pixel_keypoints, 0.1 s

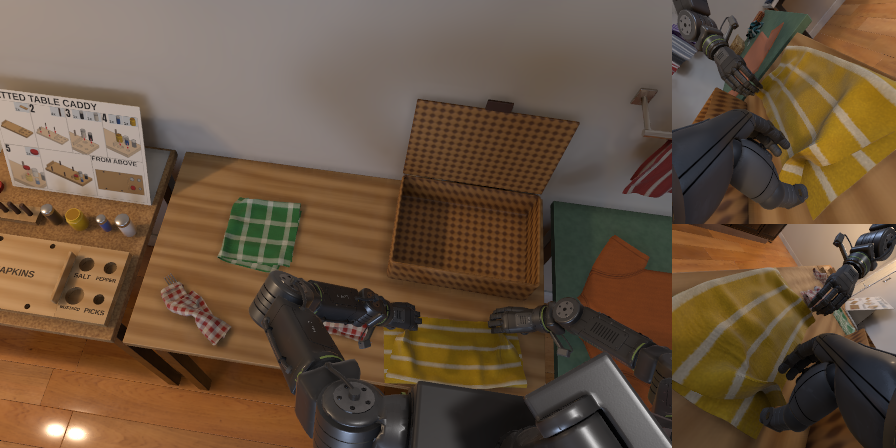R 431 269 1415, -3 31 95, -100 -5 -2, 43, tips 13 12 105, 17 67 105, 3 67 105, -11 67 102, -23 69 92. L 163 258 1412, 4 31 95, -100 -3 5, 43, tips 12 -11 104, 17 -67 106, 3 -67 105, -10 -67 102, -23 -69 92. Base. Camera 1420, 1 -45 -89

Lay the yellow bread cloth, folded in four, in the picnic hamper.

R685641485682654486654652486t500500500i500500500m500500500r500500500l500500500 L572645478553657479582659479t500500500i500500500m501501500r500500500l500500499
